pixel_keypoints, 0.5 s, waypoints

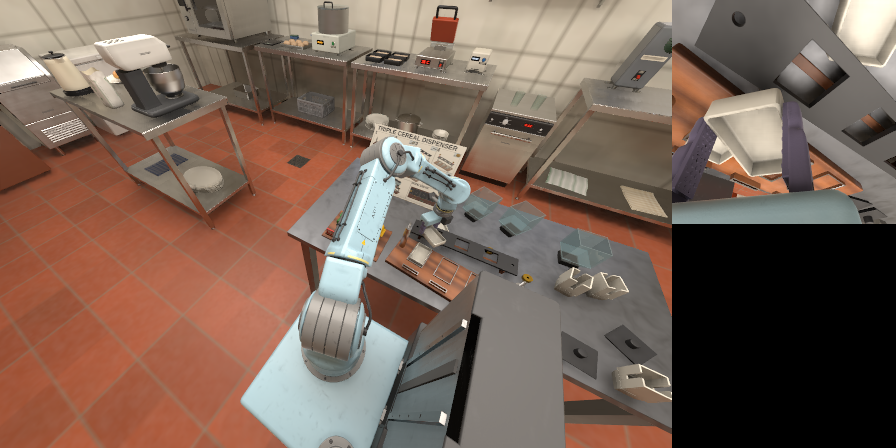R 397 10 905, 0 64 77, 93 -29 24, 55. Base. Camera 778, 0 -65 -76

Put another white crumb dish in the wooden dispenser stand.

R619491447603530443608514461 B500500500
